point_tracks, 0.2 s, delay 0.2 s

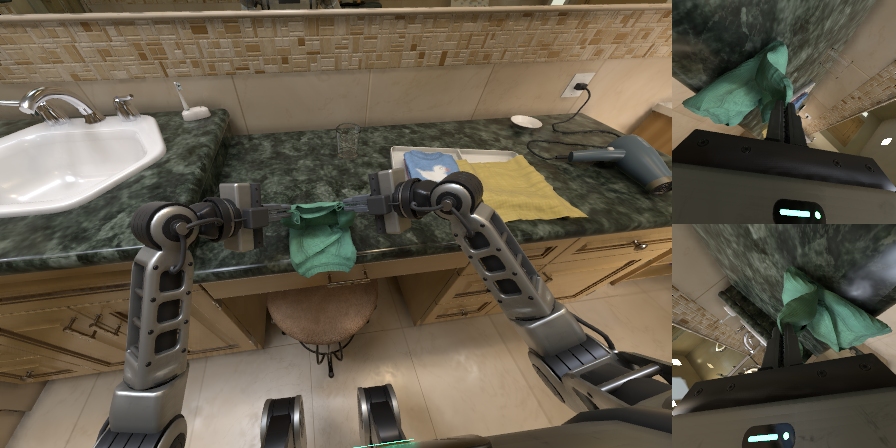R 31 -42 492, -71 0 70, 18 97 18, 4. L -107 -26 476, 55 -14 82, 0 -99 -17, 3. Base. Head -6 48. Camera 432, 0 -67 -74
0: (400.9, 199.2, 0.407)
1: (348.5, 197.9, 0.490)
2: (350.4, 208.9, 0.494)
10: (228.5, 217.0, 0.377)
11: (282.6, 204.5, 0.474)
12: (283.0, 215.8, 0.477)
base: (0.000, 0.000, 0.000)
head: (-0.104, 0.836)

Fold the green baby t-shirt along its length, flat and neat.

0: (398.1, 182.0, 0.412)
1: (346.9, 187.8, 0.496)
2: (348.9, 198.4, 0.498)
10: (228.1, 198.8, 0.383)
11: (282.0, 194.4, 0.481)
12: (282.3, 205.5, 0.483)
